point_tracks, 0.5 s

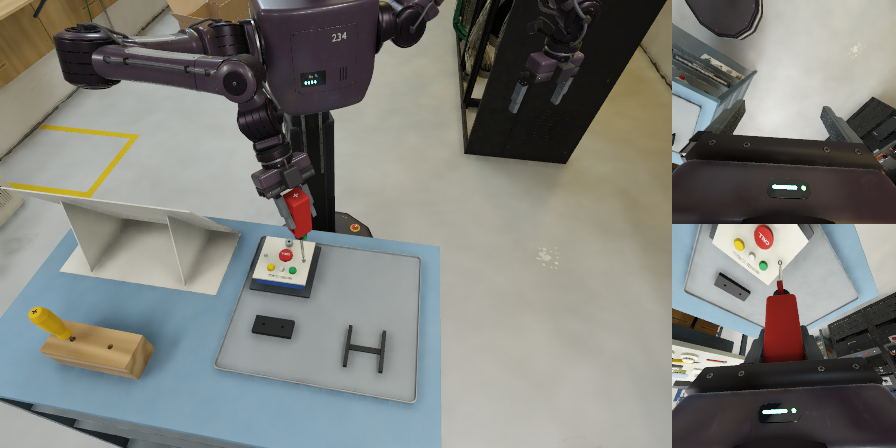R -73 -15 779, 31 85 43, 78 -49 40, 42. L 486 -296 920, 0 63 78, 95 -24 19, 110. Base. Camera 822, -1 -63 -78
0: (277.6, 162.6, 0.728)
1: (287.3, 223.1, 0.767)
2: (311.7, 208.7, 0.792)
10: (556.8, 53.4, 0.827)
11: (556.9, 96.9, 0.932)
12: (511.4, 106.3, 0.908)
base: (0.000, 0.000, 0.000)

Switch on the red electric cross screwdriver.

0: (279.5, 168.9, 0.740)
1: (290.5, 226.9, 0.782)
2: (310.6, 215.0, 0.803)
10: (556.6, 53.0, 0.827)
11: (556.8, 96.6, 0.933)
12: (511.3, 106.0, 0.908)
